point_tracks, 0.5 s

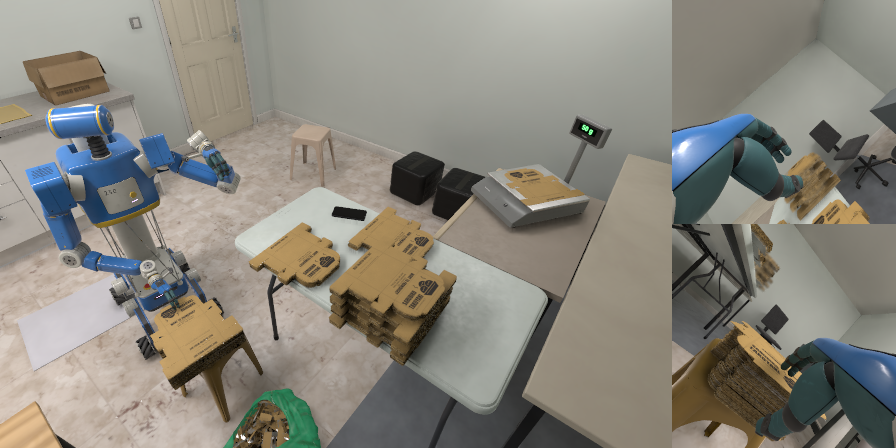R -745 376 1686, 41 90 15, 53 -10 -84, 75, tips 15 2 124, 21 91 125, 4 92 125. L -442 -190 1420, 47 88 0, -45 24 86, 32, tips 15 -23 124, 21 -70 125, 4 -70 125. Base. Camera 1832, 0 -78 -63
0: (161.4, 281.7, 1.668)
1: (172.3, 303.5, 1.726)
2: (175.6, 305.3, 1.646)
3: (0.015, 0.002, 0.124)
4: (0.021, 0.091, 0.125)
5: (0.004, 0.092, 0.125)
10: (206.8, 147.1, 1.419)
11: (220.2, 176.6, 1.442)
12: (222.6, 171.9, 1.397)
13: (0.015, -0.023, 0.124)
14: (0.021, -0.070, 0.125)
15: (0.004, -0.070, 0.125)
base: (0.000, 0.000, 0.000)

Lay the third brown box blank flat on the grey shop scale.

0: (161.0, 281.3, 1.674)
1: (172.7, 304.1, 1.718)
2: (174.8, 304.1, 1.648)
3: (0.015, 0.009, 0.124)
4: (0.021, 0.084, 0.125)
5: (0.004, 0.085, 0.125)
10: (206.8, 147.1, 1.420)
11: (220.2, 176.7, 1.442)
12: (222.6, 171.9, 1.397)
14: (0.021, -0.070, 0.126)
15: (0.004, -0.071, 0.125)
